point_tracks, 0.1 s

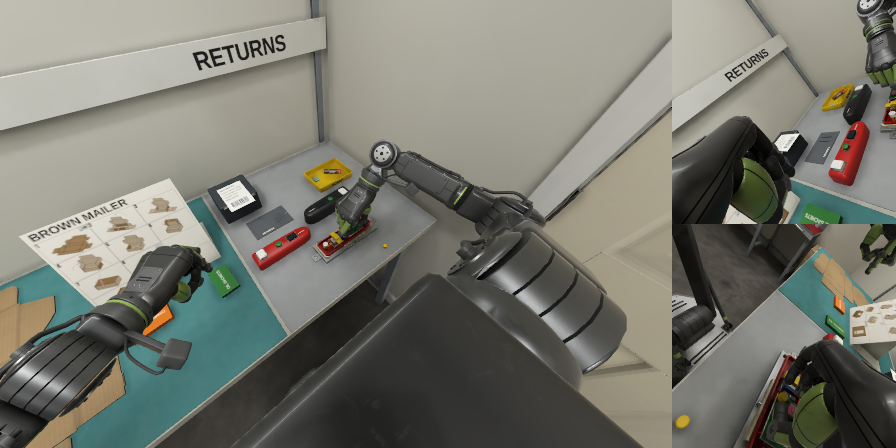R 49 20 669, -2 64 77, -74 51 -44, 12, tips 17 28 106, 18 66 108, 6 44 74, -10 41 66, -22 39 59. L -251 88 457, 6 17 98, -8 98 -16, 0, tips 21 -44 80, 17 -47 124, 6 -44 74, -10 -40 66, -22 -38 60. Base. Head -39 52. Camera 593, 0 -62 -78
0: (356.1, 200.0, 0.577)
1: (356.4, 227.2, 0.676)
2: (348.4, 233.1, 0.662)
3: (0.017, 0.028, 0.106)
4: (0.018, 0.066, 0.108)
5: (0.006, 0.044, 0.074)
6: (-0.010, 0.041, 0.066)
7: (-0.022, 0.039, 0.059)
10: (154.5, 269.9, 0.339)
11: (204.1, 273.6, 0.455)
12: (205.9, 263.1, 0.458)
13: (0.021, -0.044, 0.080)
14: (0.017, -0.047, 0.124)
15: (0.006, -0.044, 0.074)
16: (-0.010, -0.040, 0.066)
17: (-0.022, -0.038, 0.060)
base: (0.000, 0.000, 0.000)
head: (-0.673, 0.900)

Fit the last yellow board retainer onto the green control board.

0: (373.4, 201.5, 0.570)
1: (371.1, 228.8, 0.669)
2: (363.3, 234.9, 0.655)
4: (0.017, 0.066, 0.108)
7: (-0.021, 0.040, 0.059)
10: (154.5, 270.1, 0.339)
11: (204.2, 273.6, 0.455)
12: (205.9, 263.1, 0.458)
13: (0.021, -0.044, 0.081)
14: (0.017, -0.048, 0.125)
15: (0.006, -0.043, 0.074)
17: (-0.022, -0.039, 0.061)
